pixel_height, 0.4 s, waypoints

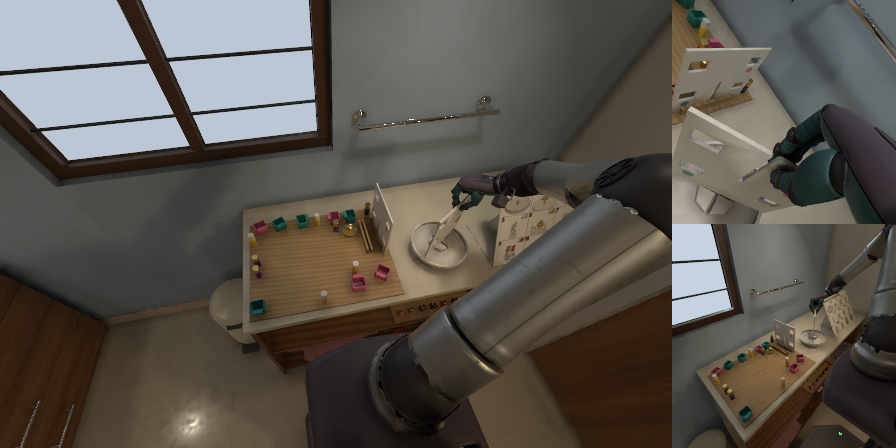R 370 613 547, -4 100 7, -64 -8 76, 0, tips 14 39 124, 24 53 126, 6 54 125, -10 43 56, -22 42 51. Base. Head -11 52. Camera 852, 0 79 61, 100 0 0

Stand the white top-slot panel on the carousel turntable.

R457207229t501516494i497490496m500492496r500500500l500500500 B500500500 E501500
